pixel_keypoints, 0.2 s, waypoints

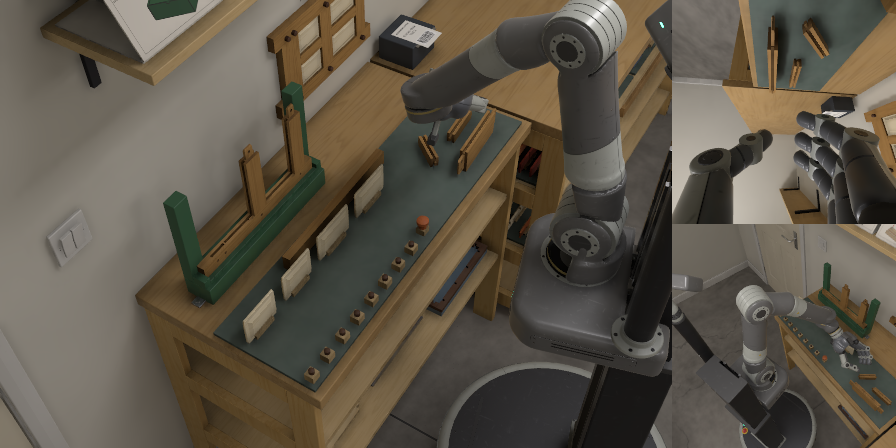R 270 -282 1921, 35 -15 92, -89 -34 29, 29, tips 0 -27 176, 30 25 178, 0 25 178, -30 25 178. Base. Camera 1505, -5 -66 -75

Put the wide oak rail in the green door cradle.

R616328521639333520616322521t500500500i500500500m500500500r500500500 B500500500
